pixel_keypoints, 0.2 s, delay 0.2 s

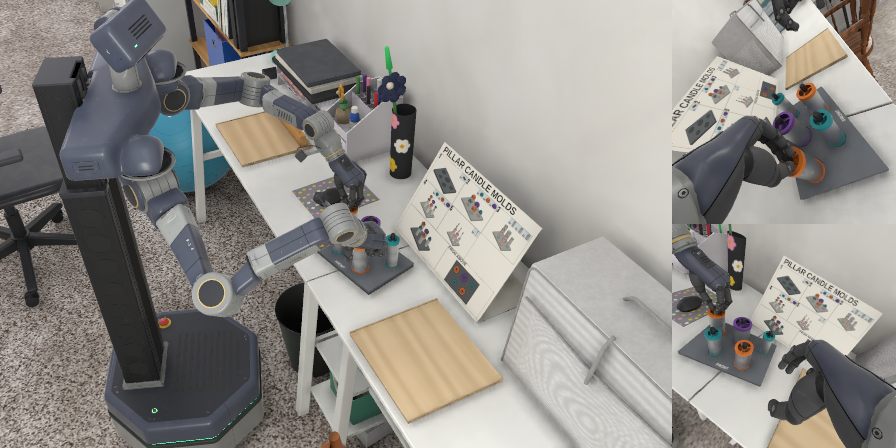R 59 69 1649, -14 60 78, 80 -39 45, 48, tips 15 15 124, 24 78 125, 7 79 125, -10 40 66, -22 40 59. L 37 -60 1924, 7 78 63, -72 -40 57, 4, tips 15 -37 124, 24 -56 125, 6 -56 126, -10 -43 56, -21 -40 52. Base. Camera 1323, -1 -76 -65

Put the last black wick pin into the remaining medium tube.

R532496500513548501533533499t500500500i500500500m500500500r500500500l500500500 L510415500508464501516470499t500503500i500497500m500497500r500500500l500500500 B500500500
